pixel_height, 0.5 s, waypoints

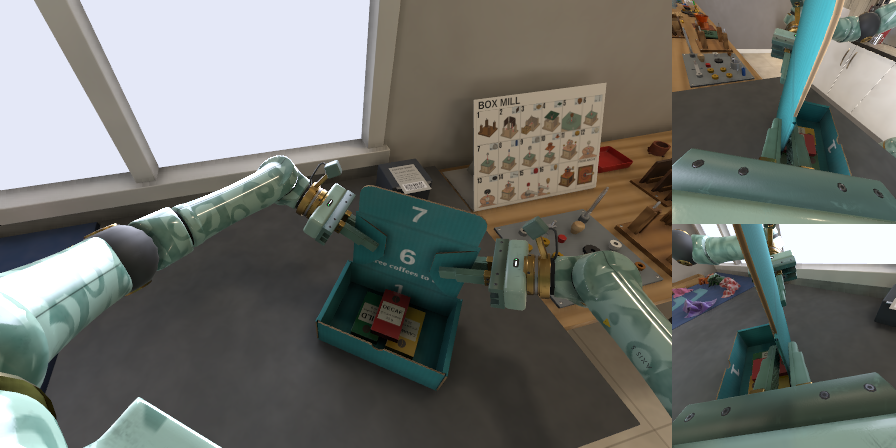R 198 469 347, -84 38 39, 42 0 91, 14. L 70 466 406, 84 39 -39, -42 0 -91, 9. Base. Head 25 46. Camera 630, 0 72 70, 100 0 0

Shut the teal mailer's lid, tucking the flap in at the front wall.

R446266161500501500493 L372240164500497500496 B500500500
